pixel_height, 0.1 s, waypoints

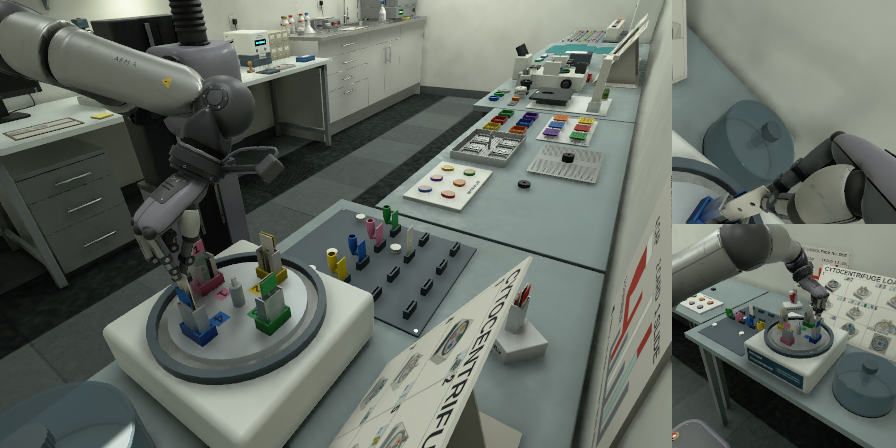R -203 279 363, -5 100 -6, -69 -8 -72, 0, tips 12 35 105, 14 43 106, 6 37 54, -9 35 49. Base. Camera 489, -3 52 85, 100 5 0

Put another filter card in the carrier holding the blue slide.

R181281192500499500500t501510497i501493498m500500500r500501499 B500500500
